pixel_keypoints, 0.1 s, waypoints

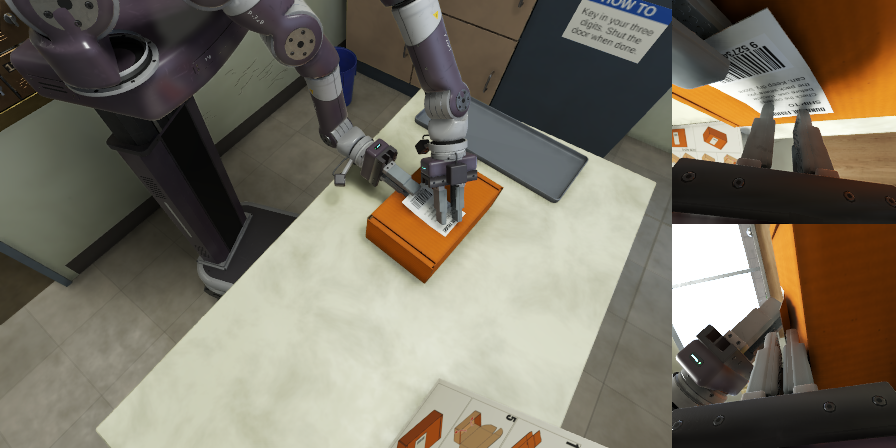R 162 -72 762, 73 64 -25, -7 44 90, 8. L 231 -17 726, 13 92 37, 98 -18 9, 22. Base. Camera 1519, -1 -51 -86

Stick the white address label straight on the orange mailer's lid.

R531399501574442498569454505 L609403506619486505602491506 B500499501
